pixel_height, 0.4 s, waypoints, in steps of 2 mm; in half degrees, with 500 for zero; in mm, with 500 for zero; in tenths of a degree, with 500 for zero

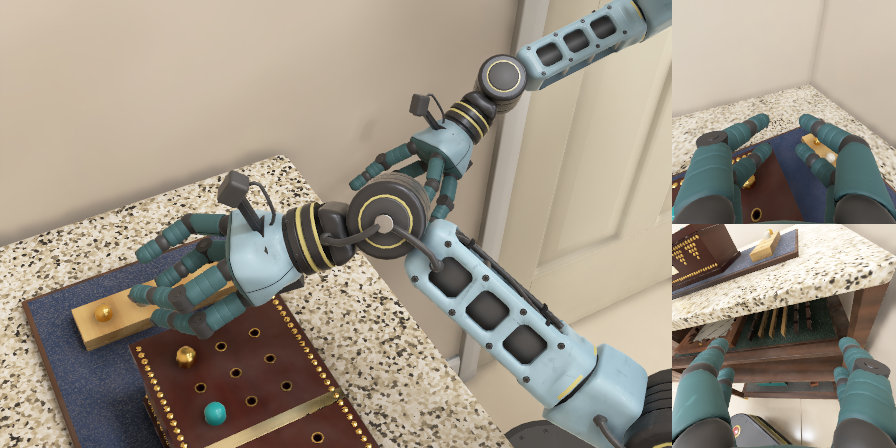R 80 775 837, -66 46 -60, -52 30 80, 112, tips 19 -66 131, 19 66 131, -19 66 131, -19 -66 131. L -157 582 522, -93 36 -4, -4 0 100, 30, tips 19 23 131, 19 -23 131, -19 -22 131, -19 21 131. Base. Camera 1545, 0 69 72, 100 -1 0

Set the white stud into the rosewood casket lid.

R392205385500500500500 L132248462500501500498t500499500i500501500m500500500r500500500 B500500500
